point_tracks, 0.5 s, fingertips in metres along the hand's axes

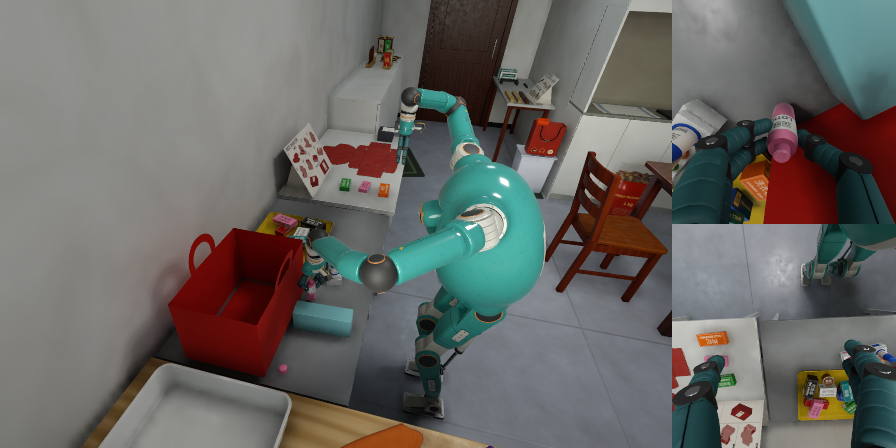R 281 -298 1497, -3 82 57, -24 55 -80, 126, tips 0 -75 146, 12 74 147, -12 74 147. L -90 221 1269, -14 73 67, -76 35 -55, 22, tips 0 19 146, 12 -20 146, -12 -20 147. Base. Camera 986, 3 -82 -57
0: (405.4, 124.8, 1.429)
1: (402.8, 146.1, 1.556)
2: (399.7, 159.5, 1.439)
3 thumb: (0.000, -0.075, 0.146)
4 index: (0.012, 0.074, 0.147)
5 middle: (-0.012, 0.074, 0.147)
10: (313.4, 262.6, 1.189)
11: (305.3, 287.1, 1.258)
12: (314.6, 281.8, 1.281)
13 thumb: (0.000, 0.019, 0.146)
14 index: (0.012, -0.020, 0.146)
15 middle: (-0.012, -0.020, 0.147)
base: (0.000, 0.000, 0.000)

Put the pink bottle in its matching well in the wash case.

0: (405.4, 124.9, 1.429)
1: (402.8, 146.2, 1.556)
2: (399.8, 159.6, 1.439)
10: (337.5, 242.2, 1.212)
11: (330.6, 265.8, 1.288)
12: (337.0, 263.8, 1.299)
13 thumb: (0.000, 0.005, 0.140)
14 index: (0.012, -0.010, 0.143)
15 middle: (-0.012, -0.007, 0.143)
